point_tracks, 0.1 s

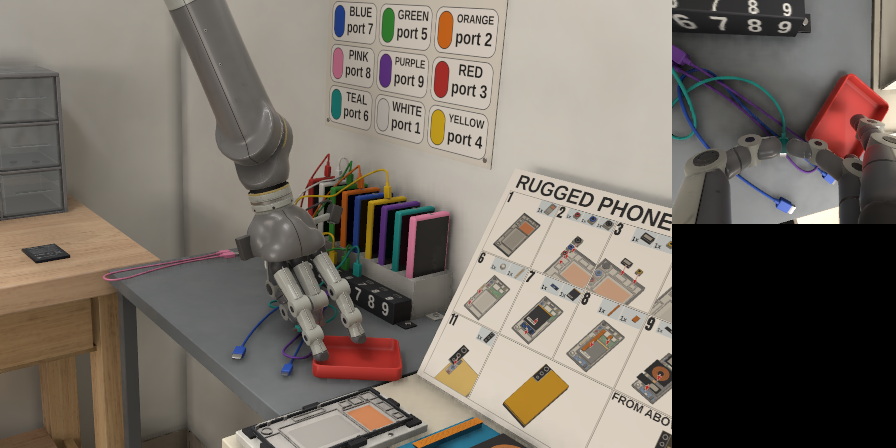R -44 143 1084, 24 95 22, 48 8 -87, 5, tips 0 -15 158, 30 95 176, 0 13 160, -30 98 175. Base. Camera 473, 4 -96 -29
0: (283.1, 244.3, 1.057)
1: (300.5, 321.4, 1.095)
2: (308.2, 324.9, 1.073)
3: (0.000, -0.015, 0.158)
4: (0.030, 0.095, 0.176)
5: (0.000, 0.013, 0.160)
6: (-0.030, 0.098, 0.175)
base: (0.000, 0.000, 0.000)

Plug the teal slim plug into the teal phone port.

0: (273.1, 244.4, 1.059)
1: (291.2, 323.2, 1.090)
2: (295.7, 326.1, 1.071)
3: (0.000, -0.008, 0.154)
4: (0.030, 0.096, 0.176)
5: (0.000, 0.002, 0.154)
